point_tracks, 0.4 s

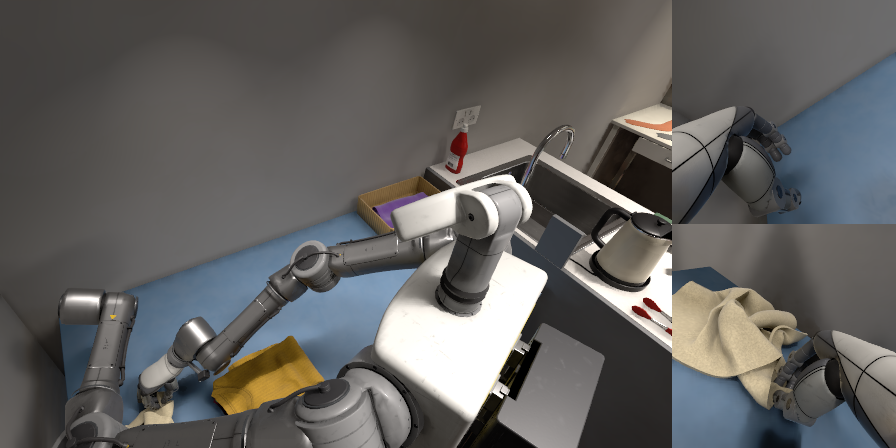R -459 465 1051, -14 77 62, -88 20 -44, 2, tips 18 46 131, 25 64 135, 6 64 134, -11 62 132. L -597 262 1047, -5 75 66, 59 56 -59, 45, tips 14 -20 134, 25 -81 136, 7 -81 135, -12 -82 132. Base. Camera 1081, 5 -75 -66
0: (154.2, 375.0, 0.977)
1: (165.1, 397.9, 1.056)
2: (156.4, 401.1, 1.046)
3: (0.018, 0.046, 0.131)
4: (0.025, 0.064, 0.135)
5: (0.006, 0.064, 0.134)
6: (-0.011, 0.062, 0.132)
10: (92.0, 293.6, 0.969)
11: (111.0, 331.5, 1.028)
12: (104.9, 314.1, 1.067)
13: (0.014, -0.020, 0.134)
14: (0.025, -0.081, 0.136)
15: (0.007, -0.081, 0.135)
16: (-0.012, -0.082, 0.132)
base: (0.000, 0.000, 0.000)

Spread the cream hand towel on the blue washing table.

0: (154.3, 375.1, 0.977)
1: (165.0, 398.1, 1.056)
2: (156.9, 401.1, 1.047)
3: (0.019, 0.063, 0.124)
4: (0.023, 0.050, 0.130)
5: (0.006, 0.057, 0.132)
6: (-0.011, 0.060, 0.132)
10: (91.9, 293.6, 0.969)
11: (110.9, 331.6, 1.028)
12: (104.8, 314.2, 1.067)
13: (0.014, -0.021, 0.134)
